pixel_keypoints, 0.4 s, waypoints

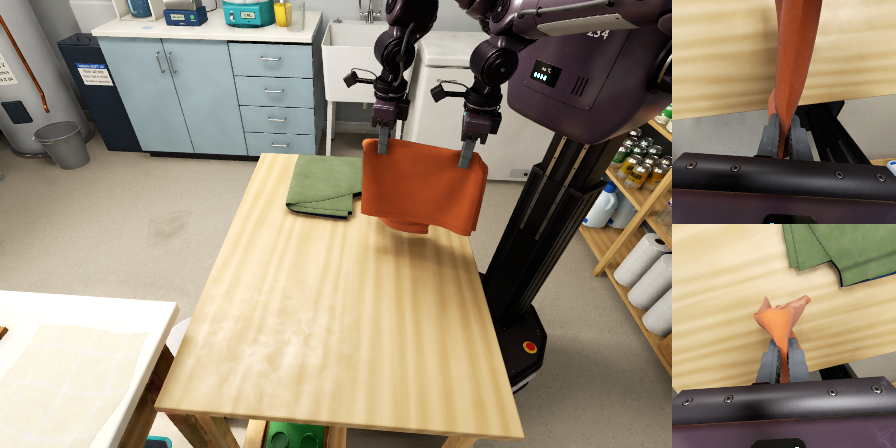R 111 -180 834, -1 74 67, 28 -64 71, 9. L 284 -141 794, -1 74 67, 28 -64 71, 10. Base. Camera 1505, 1 -74 -68

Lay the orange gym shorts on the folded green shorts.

R558302524550379525553373518 L644327499630400496628408503 B500500500
